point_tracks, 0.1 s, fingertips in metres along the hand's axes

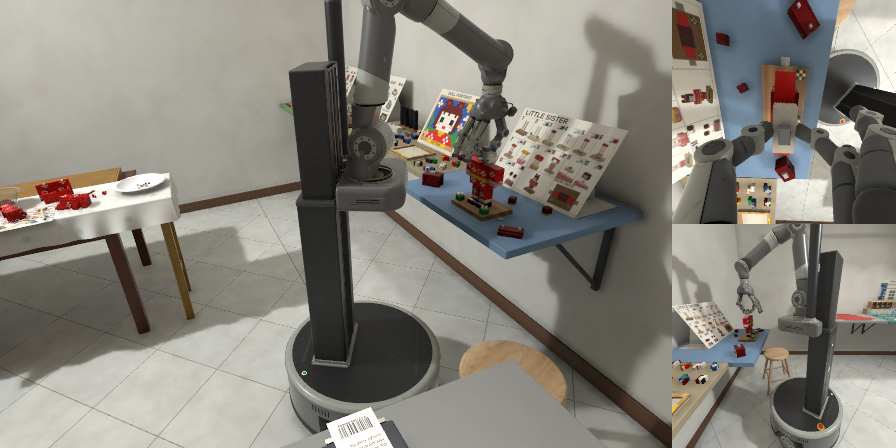R 489 -243 1373, 7 89 45, -93 22 -29, 26, tips 0 -25 175, 30 95 176, 0 24 177, -30 96 176. Base. Camera 1427, -7 -89 -45
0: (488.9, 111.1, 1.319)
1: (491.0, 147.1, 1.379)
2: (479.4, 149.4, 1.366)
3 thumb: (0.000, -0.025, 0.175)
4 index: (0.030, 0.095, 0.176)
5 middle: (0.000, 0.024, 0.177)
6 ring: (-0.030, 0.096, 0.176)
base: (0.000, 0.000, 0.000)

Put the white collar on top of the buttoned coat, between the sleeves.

0: (489.6, 113.6, 1.323)
1: (489.3, 150.0, 1.381)
2: (481.5, 151.4, 1.371)
3 thumb: (0.000, -0.013, 0.171)
5 middle: (0.000, 0.004, 0.171)
6 ring: (-0.030, 0.095, 0.176)
